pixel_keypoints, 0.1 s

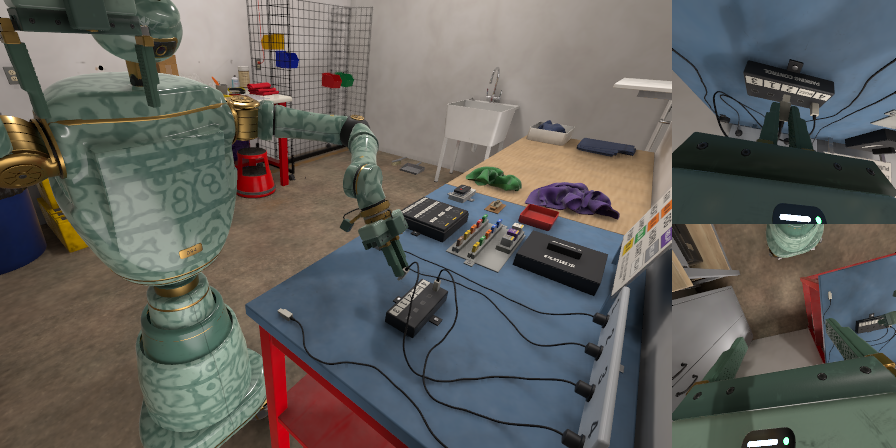R -289 -151 411, -4 87 48, 67 -34 67, 110. L 143 98 734, 41 91 7, 65 -34 68, 14. Camera 530, 4 -88 -48

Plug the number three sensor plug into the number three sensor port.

R233143500 L540511489571580461566587473
